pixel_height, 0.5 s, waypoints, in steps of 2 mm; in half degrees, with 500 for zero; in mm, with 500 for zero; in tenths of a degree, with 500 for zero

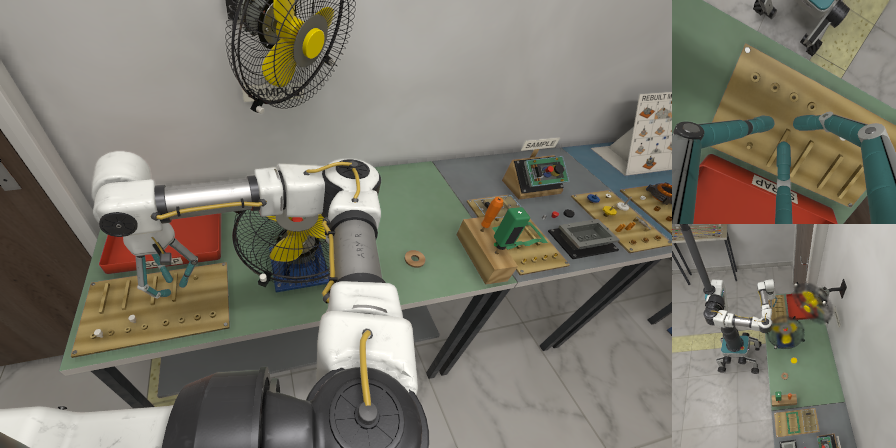R -322 669 440, 0 100 0, -98 0 -20, 24, tips 0 -19 199, 15 9 199, -16 9 200. Base. Camera 1601, 4 72 69, 100 -6 0

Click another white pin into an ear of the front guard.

R125308434500483500501t500500500i500500500m500500500 B500500500
